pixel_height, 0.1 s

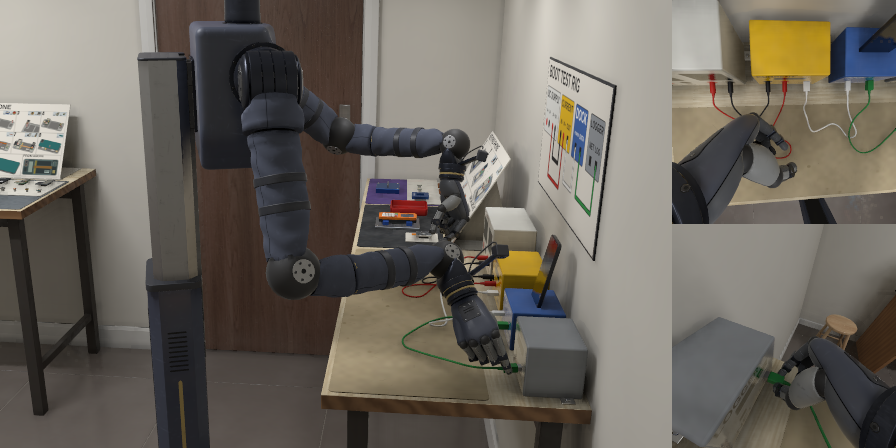R 313 642 1174, 48 88 -5, -4 -4 -100, 2, tips 15 34 124, 17 58 125, 7 45 63, -10 43 56, -22 41 51. L 244 534 1594, -59 61 -53, -63 -76 -17, 11, tips 15 -28 125, 15 -65 126, 7 -43 74, -10 -40 66, -22 -39 59. Base. Camera 685, 0 30 95, 100 -1 0

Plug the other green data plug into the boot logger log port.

R506363044500500500498t504527489i505473487m500500500r499500500l501499501 L438234150500500500499t500500500i500500500m500500500r500500500l500500500 B500500500
